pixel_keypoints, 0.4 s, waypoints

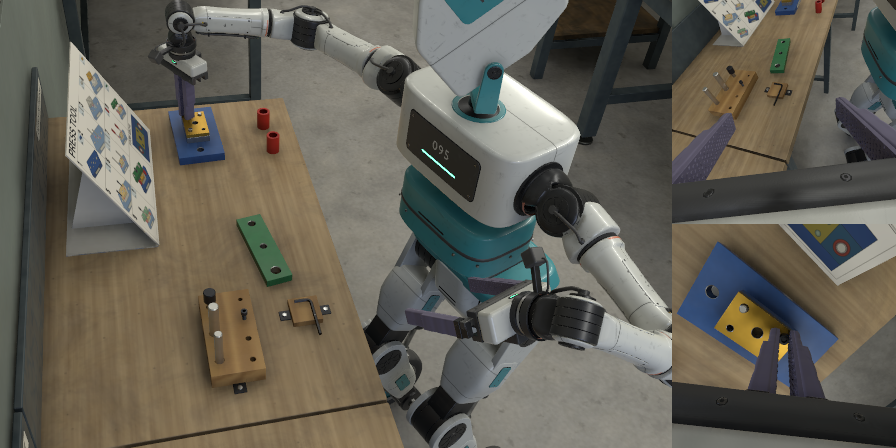R -371 -277 1983, -6 73 68, -72 -50 48, 12. L 175 122 1274, -56 -3 83, 79 -32 53, 128. Base. Camera 1220, 6 -73 -68

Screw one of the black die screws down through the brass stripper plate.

R348270500350335500351329500 L663626500 B500500500
